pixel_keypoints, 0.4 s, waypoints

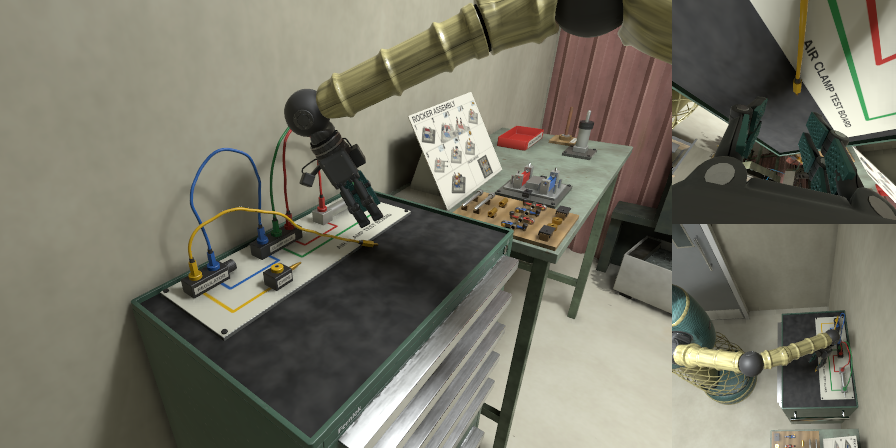R 66 -32 882, 52 76 40, 1 -47 88, 54. Base. Camera 486, -3 -88 -47

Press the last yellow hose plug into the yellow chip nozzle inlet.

R505415521536493523533472516
